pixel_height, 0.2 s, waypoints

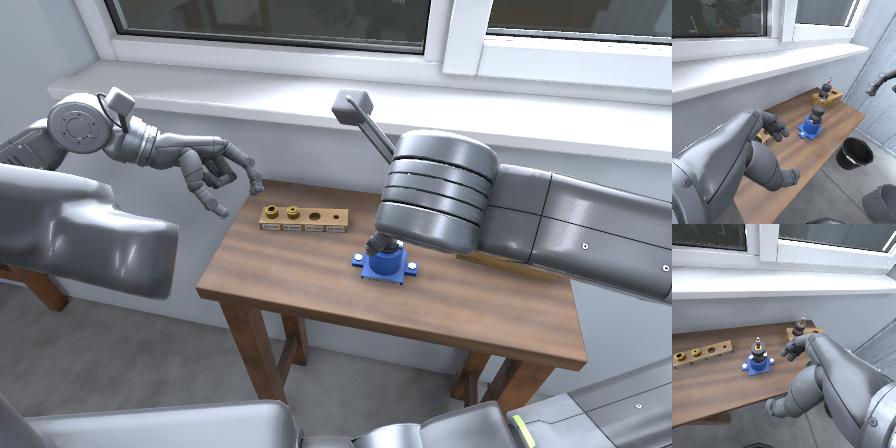R 68 354 340, -32 90 28, 74 6 67, 72, tips 15 3 124, 24 90 125, 6 90 125, -10 40 66, -21 39 59. L -159 398 457, 55 73 -41, -60 0 -80, 52, tips 15 -13 124, 24 -80 125, 7 -80 125, -10 -41 66, -22 -39 60. Camera 586, -2 71 71, 100 2 0

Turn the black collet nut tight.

done
